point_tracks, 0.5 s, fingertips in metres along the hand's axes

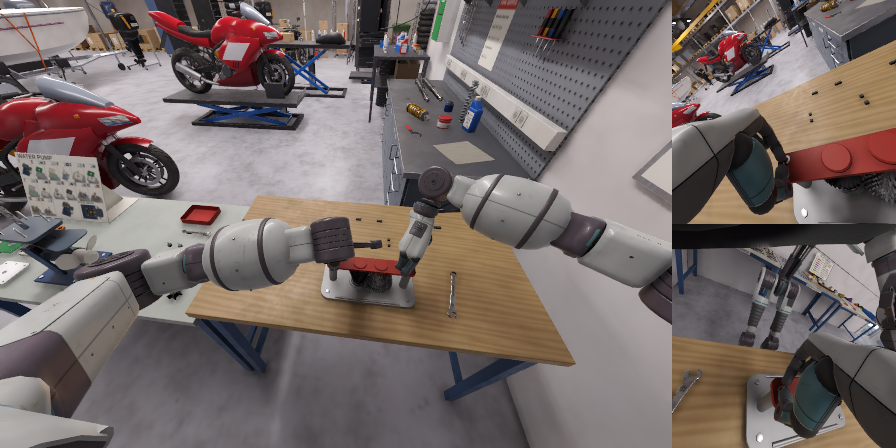R 215 129 665, 1 72 70, -61 56 -56, 0, tips 24 43 133, 27 71 136, 8 54 87. L -13 109 686, -1 72 70, 22 68 -70, 0, tips 23 -43 133, 27 -71 135, 9 -55 86. Base. Camera 671, 0 -72 -70
0: (417.2, 239.6, 0.581)
1: (408.8, 264.2, 0.671)
2: (406.0, 268.7, 0.660)
3 thumb: (0.024, 0.043, 0.133)
4 index: (0.027, 0.071, 0.136)
5 middle: (0.008, 0.054, 0.087)
10: (330.6, 231.6, 0.602)
11: (331.5, 261.3, 0.679)
12: (330.2, 256.1, 0.693)
13 thumb: (0.023, -0.043, 0.133)
14 index: (0.027, -0.071, 0.135)
15 middle: (0.009, -0.055, 0.086)
base: (0.000, 0.000, 0.000)

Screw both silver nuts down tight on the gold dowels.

0: (417.6, 239.6, 0.584)
1: (411.3, 266.6, 0.667)
2: (404.4, 266.2, 0.669)
3 thumb: (0.025, 0.050, 0.130)
4 index: (0.028, 0.063, 0.131)
5 middle: (0.009, 0.054, 0.080)
10: (331.3, 231.1, 0.604)
11: (329.5, 259.9, 0.683)
12: (334.1, 256.1, 0.693)
13 thumb: (0.025, -0.051, 0.130)
14 index: (0.028, -0.063, 0.131)
15 middle: (0.009, -0.055, 0.079)
